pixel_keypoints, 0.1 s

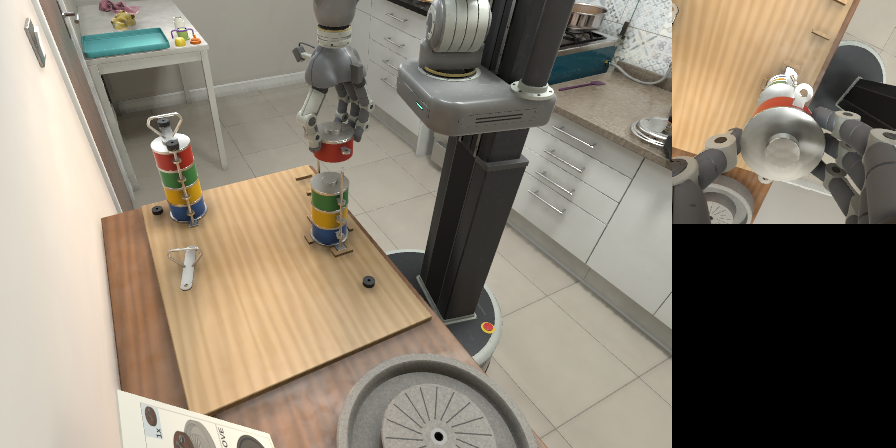R -5 -187 862, -1 77 64, 70 -45 55, 77, tips 0 -52 175, 30 37 178, 0 48 178, -30 38 178. Base. Camera 701, 1 -77 -64

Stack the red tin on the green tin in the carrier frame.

R495280505482376511509356500t500526496i500485497m500486499r500484497 B500500500
